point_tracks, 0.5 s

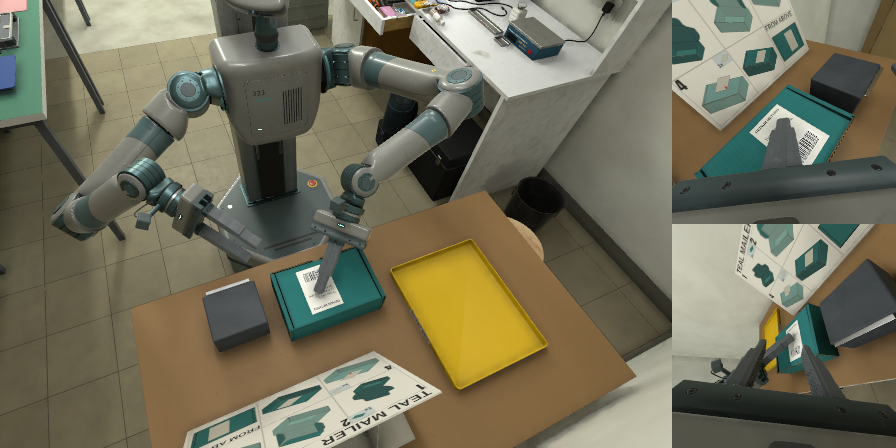R -184 54 825, 82 56 14, -46 48 75, 60. L -36 144 886, -34 93 9, -92 -36 18, 0. Base. Camera 897, 7 -57 -82
0: (199.7, 216.6, 0.808)
1: (254.2, 240.0, 0.795)
2: (243.2, 256.1, 0.855)
10: (337.2, 237.2, 0.875)
11: (315.2, 284.3, 0.888)
12: (323.1, 287.6, 0.884)
base: (0.000, 0.000, 0.000)

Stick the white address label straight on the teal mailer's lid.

0: (192.7, 216.8, 0.795)
1: (248.4, 240.2, 0.785)
2: (236.6, 257.5, 0.842)
10: (334.6, 232.5, 0.882)
11: (312.8, 279.0, 0.897)
12: (320.6, 282.4, 0.894)
